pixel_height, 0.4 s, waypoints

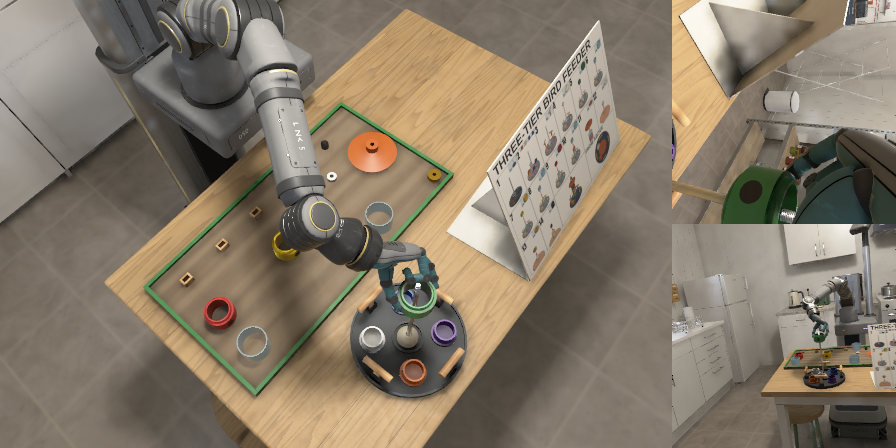R 72 762 282, 32 77 -56, 87 0 49, 36, tips 13 6 105, 13 71 106, 6 37 53. Base. Camera 1001, -6 88 47, 100 7 0

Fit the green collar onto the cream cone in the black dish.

R409321097500500500485t501507500i499493500m500501499 B500500500
